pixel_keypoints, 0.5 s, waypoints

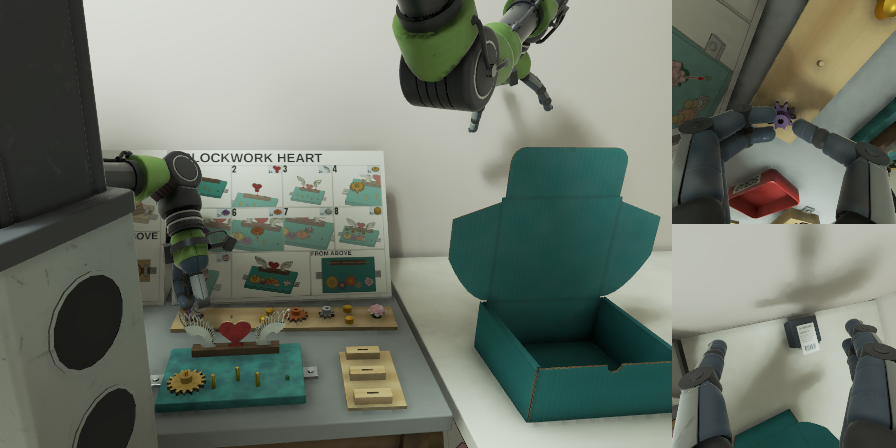R 352 -224 1011, 32 61 73, 94 -30 -16, 126, tips 0 -75 146, 12 74 147, -12 74 147. L -249 153 870, -3 94 33, 53 29 -80, 15, tips 0 17 129, 12 -16 130, -12 -15 130. Base. Camera 463, 3 -94 -33

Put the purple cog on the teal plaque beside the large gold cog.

R667260500 L353540503361639507356629500t500496500i500504500m500505500 B500500500
